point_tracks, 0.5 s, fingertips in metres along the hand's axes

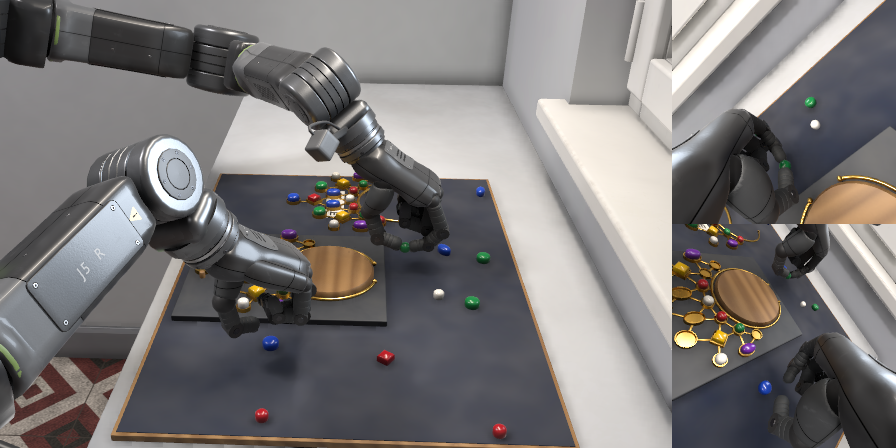R -69 108 740, 0 87 49, 88 -23 41, 6, tips 17 32 107, 18 63 108, 7 43 74, -10 40 65, -22 39 59. L 84 33 884, 1 88 48, -99 -7 14, 1, tips 18 -35 106, 18 -58 108, 6 -44 64, -10 -41 57, -22 -41 52. Base. Camera 491, 1 -88 -48
0: (261.4, 226.2, 0.682)
1: (255.0, 333.0, 0.734)
2: (278.8, 325.6, 0.745)
3 thumb: (0.017, 0.032, 0.107)
4 index: (0.018, 0.063, 0.108)
5 middle: (0.007, 0.043, 0.074)
6 ring: (-0.010, 0.040, 0.065)
7 little: (-0.022, 0.039, 0.059)
10: (408.5, 159.7, 0.827)
11: (395.8, 249.9, 0.886)
12: (412.9, 251.1, 0.883)
13 thumb: (0.018, -0.035, 0.106)
14 index: (0.018, -0.058, 0.108)
15 middle: (0.006, -0.044, 0.064)
16 ring: (-0.010, -0.041, 0.057)
17 little: (-0.022, -0.041, 0.052)
base: (0.000, 0.000, 0.000)

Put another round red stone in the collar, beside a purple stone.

0: (256.1, 301.1, 0.608)
1: (248.2, 412.7, 0.662)
2: (276.2, 406.7, 0.669)
4 index: (0.018, 0.062, 0.108)
7 little: (-0.021, 0.039, 0.059)
10: (302.6, 151.2, 0.855)
11: (296.5, 240.2, 0.912)
12: (312.3, 239.0, 0.914)
13 thumb: (0.018, -0.040, 0.103)
14 index: (0.019, -0.052, 0.105)
15 middle: (0.006, -0.045, 0.063)
16 ring: (-0.010, -0.042, 0.057)
17 little: (-0.021, -0.041, 0.052)
